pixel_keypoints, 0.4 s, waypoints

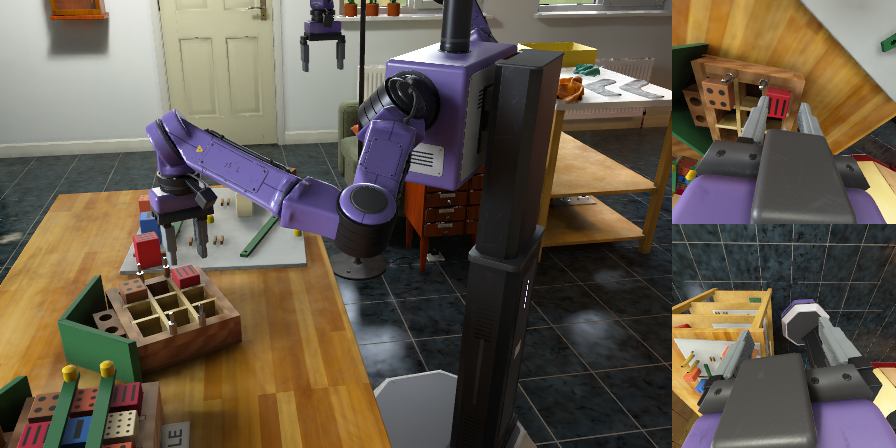R -37 -451 1723, 0 91 42, 94 -15 32, 94. L -262 51 1062, -1 91 42, 86 -21 47, 43. Base. Camera 596, 0 -91 -42

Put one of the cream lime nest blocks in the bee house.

R486198500 L374383636397464626361472635 B500500500
